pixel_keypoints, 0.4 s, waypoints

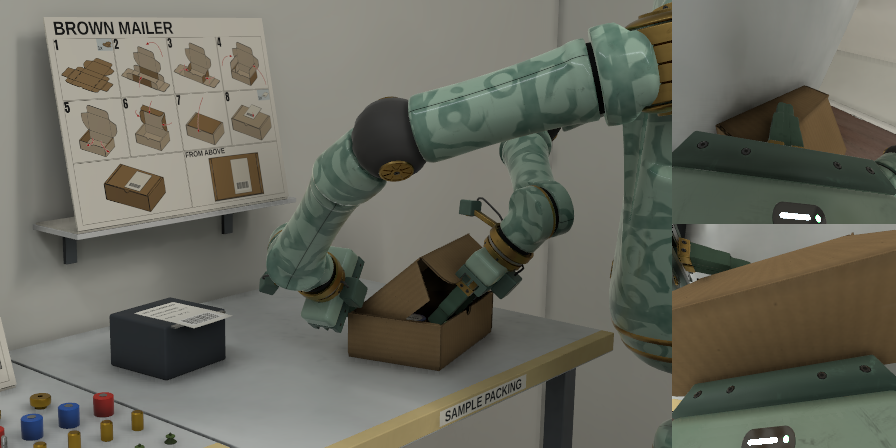R 165 128 1593, -57 70 43, 46 -16 87, 71. L 37 133 1609, 43 44 79, 31 -89 33, 0. Base. Camera 1280, 1 -98 -19

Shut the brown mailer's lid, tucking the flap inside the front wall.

R657553503594648503617626503 L488585500526623500521642500 B500500500
